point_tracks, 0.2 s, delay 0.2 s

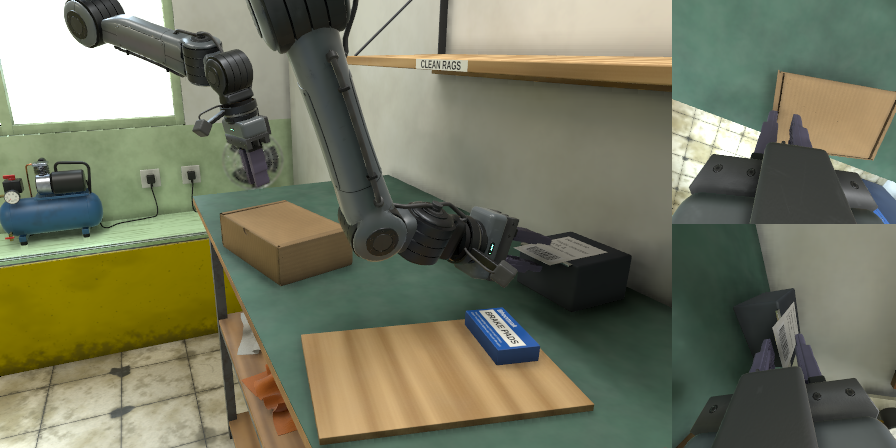R 301 42 782, 89 14 44, 25 -94 -21, 32. L -155 -92 1027, 19 88 43, 57 26 -78, 20. Base. Camera 378, -1 -95 -32
0: (472.1, 240.6, 0.730)
1: (527.5, 266.8, 0.787)
2: (539.1, 234.7, 0.777)
10: (241.1, 118.2, 0.976)
11: (261.7, 178.6, 1.012)
12: (252.6, 174.8, 1.043)
base: (0.000, 0.000, 0.000)

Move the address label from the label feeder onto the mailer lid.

0: (473.3, 240.9, 0.731)
1: (528.6, 267.3, 0.788)
2: (540.1, 235.1, 0.777)
10: (241.1, 118.2, 0.976)
11: (261.7, 178.6, 1.012)
12: (252.5, 174.8, 1.043)
